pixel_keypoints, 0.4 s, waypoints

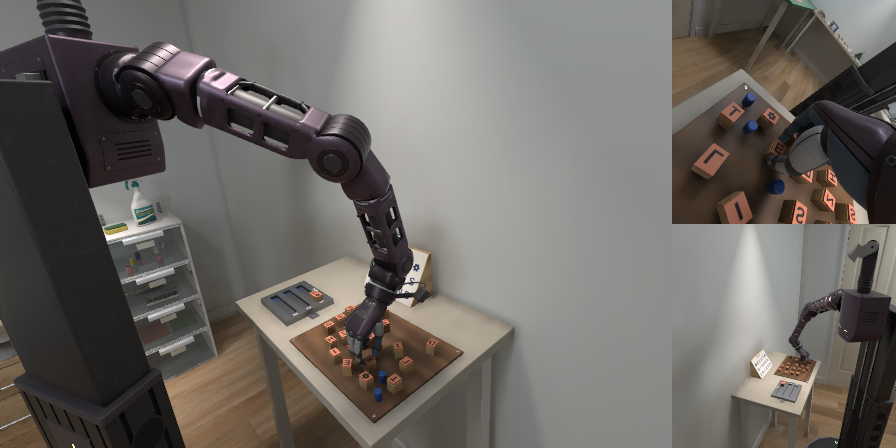R 66 266 671, 11 95 30, -81 26 -53, 10, tips 13 24 105, 13 56 106, 5 37 62, -8 34 55, -18 33 50. Base. Camera 491, -11 -95 -30

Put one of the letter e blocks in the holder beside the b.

R527622502535697498528703507t501512496i502487496m500500497r500500497l501500498 B500500500
